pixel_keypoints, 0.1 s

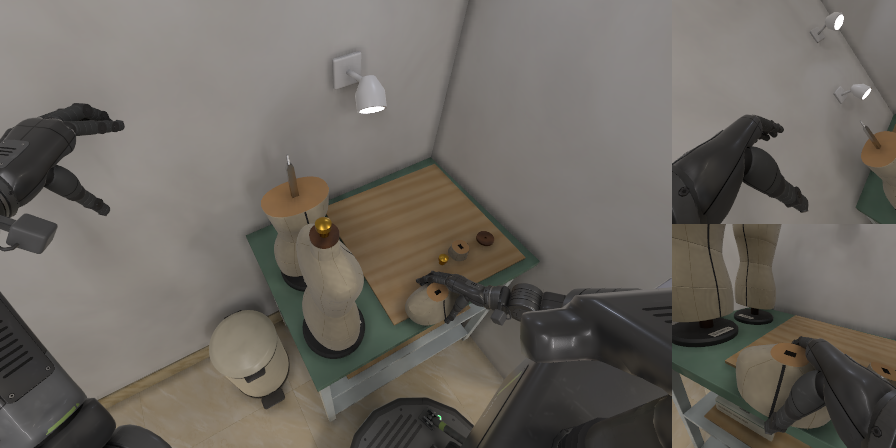R 269 215 953, -56 57 61, -54 -80 25, 96, tips 9 -9 123, 21 119 116, 2 106 123, -16 103 120, -29 115 94. L -314 -79 479, 12 4 99, -11 99 -3, 96, tips 15 12 123, 21 -106 124, 4 -106 125, -13 -107 122, -28 -104 102. Base. Camera 1640, -3 -60 -80

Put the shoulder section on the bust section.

R631585500609641502585591500t490531501i500500500m501487501r501484501l501502498 L183377500i500500500m500500500 B500500500
